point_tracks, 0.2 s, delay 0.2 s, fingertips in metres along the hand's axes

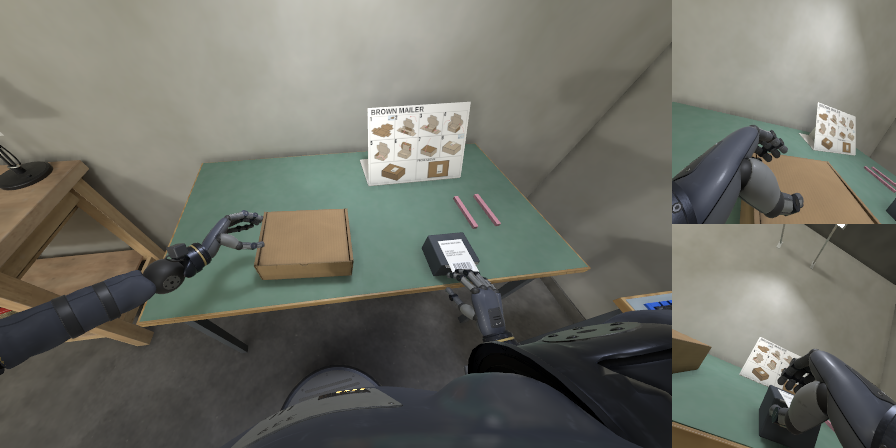R 305 158 591, -27 -28 92, 4 -96 -28, 29, tips 15 25 125, 21 69 125, 4 69 125, -12 70 122, -27 72 109. L -210 19 606, 86 4 51, 20 89 -41, 60, tips 15 -9 125, 21 -84 125, 4 -85 125, -12 -85 122, -27 -84 111. Base. Head -13 51. Camera 1478, 0 -62 -78
0: (492.5, 312.5, 0.480)
1: (449.1, 291.1, 0.598)
2: (452.5, 274.5, 0.584)
3 thumb: (0.015, 0.025, 0.125)
4 index: (0.021, 0.069, 0.125)
5 middle: (0.004, 0.069, 0.125)
6 ring: (-0.012, 0.070, 0.122)
7 little: (-0.027, 0.072, 0.109)
10: (206.4, 228.7, 0.545)
11: (258.3, 243.9, 0.590)
12: (256.7, 217.0, 0.622)
13 thumb: (0.015, -0.009, 0.125)
14 index: (0.021, -0.084, 0.125)
15 middle: (0.004, -0.085, 0.125)
16 ring: (-0.012, -0.085, 0.122)
17 little: (-0.027, -0.084, 0.111)
base: (0.000, 0.000, 0.000)
head: (-0.229, 0.896)

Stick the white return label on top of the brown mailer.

0: (512.9, 333.3, 0.480)
1: (473.2, 301.6, 0.599)
2: (477.2, 286.9, 0.578)
3 thumb: (0.015, 0.024, 0.124)
5 middle: (0.004, 0.068, 0.125)
10: (206.4, 228.8, 0.545)
11: (258.3, 244.0, 0.590)
12: (256.7, 217.0, 0.623)
17 little: (-0.028, -0.087, 0.109)
